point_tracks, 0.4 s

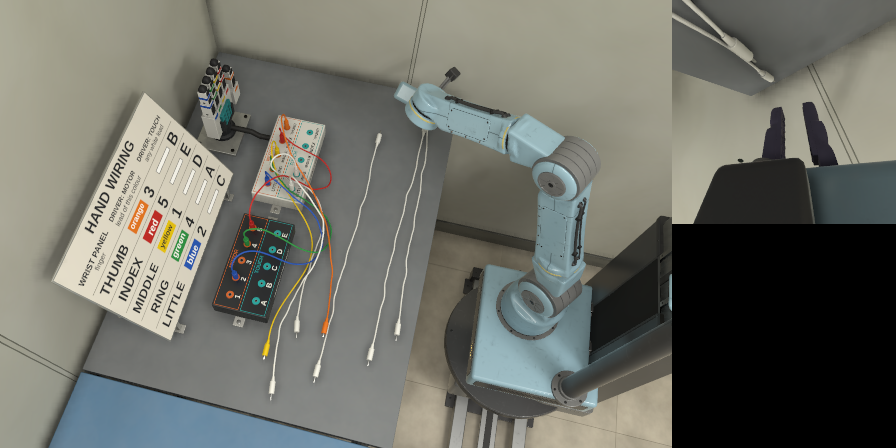R 221 -301 1485, 10 -24 97, -88 -47 -2, 19. Base. Camera 1296, 1 -43 -90
0: (426.0, 104.3, 1.369)
1: (430.8, 105.9, 1.485)
2: (416.8, 98.3, 1.484)
base: (0.000, 0.000, 0.000)

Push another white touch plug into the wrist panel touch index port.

0: (436.7, 117.6, 1.407)
1: (443.1, 108.2, 1.515)
2: (427.8, 105.1, 1.517)
